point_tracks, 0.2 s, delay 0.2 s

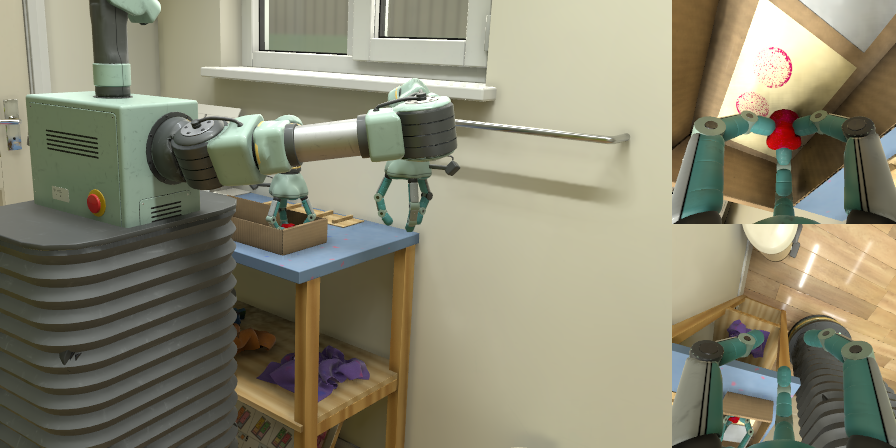R 141 -8 1428, -3 97 25, -77 14 -62, 52, tips 0 -35 147, 30 17 147, -29 17 147. L -116 20 1709, -2 97 26, -33 -25 91, 22, tips 0 19 132, 17 -10 133, -16 -10 133. Base. Camera 483, 2 -97 -26
0: (407.4, 160.8, 1.397)
1: (416.8, 216.8, 1.450)
2: (391.5, 221.7, 1.405)
3: (0.000, -0.035, 0.147)
4: (0.030, 0.017, 0.147)
5: (-0.029, 0.017, 0.147)
10: (287.6, 183.0, 1.678)
11: (285.1, 229.1, 1.729)
12: (289.7, 233.7, 1.690)
13: (0.000, 0.019, 0.132)
14: (0.017, -0.010, 0.133)
15: (-0.016, -0.010, 0.133)
base: (0.000, 0.000, 0.000)

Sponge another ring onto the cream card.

0: (407.6, 161.0, 1.398)
1: (416.9, 216.9, 1.451)
2: (391.7, 221.9, 1.406)
4: (0.029, 0.017, 0.147)
10: (286.4, 174.7, 1.676)
11: (284.0, 221.3, 1.725)
12: (288.3, 225.3, 1.688)
13: (0.000, 0.018, 0.132)
14: (0.015, -0.009, 0.132)
15: (-0.014, -0.008, 0.132)
